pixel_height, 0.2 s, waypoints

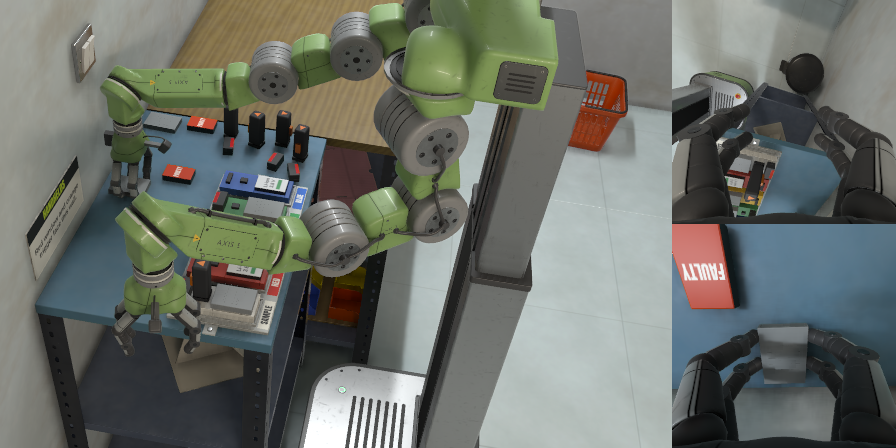R -344 1212 1426, 0 100 0, -14 0 -99, 49, tips 19 -33 146, 18 32 146, -18 32 146, -18 -33 146. L -193 1062 871, 0 100 0, -99 0 -13, 76, tips 18 46 146, 18 -46 147, -18 -46 147, -18 46 147. Base. Camera 1226, 6 67 74, 100 -9 0

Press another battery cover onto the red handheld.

R133184014500500500484t500520494i500471491m500471491r500529491 L158338164500500500501i500499500m500499500r500500500 B500500500
